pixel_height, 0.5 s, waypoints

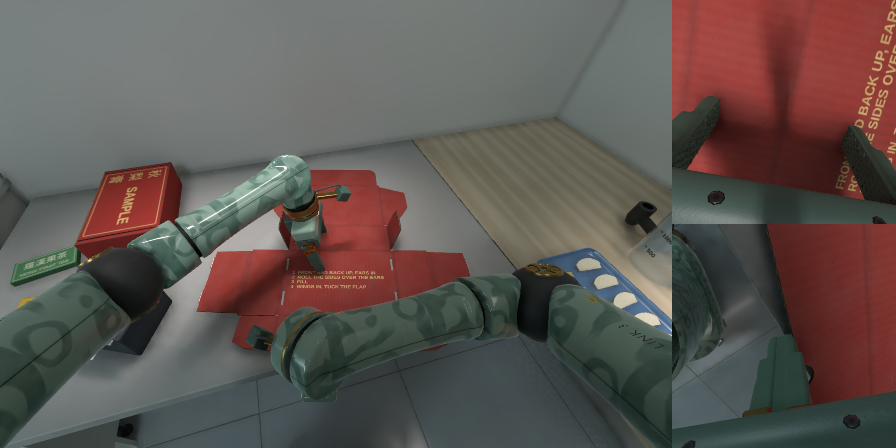R -22 524 165, 0 96 27, 1 -27 96, 0. L -35 531 409, 23 97 0, -1 0 -100, 100. Base. Head 0 48. Camera 547, 0 74 67, 100 0 0

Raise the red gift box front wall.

R322348035512500500501 L320248009500500500501 B500500500
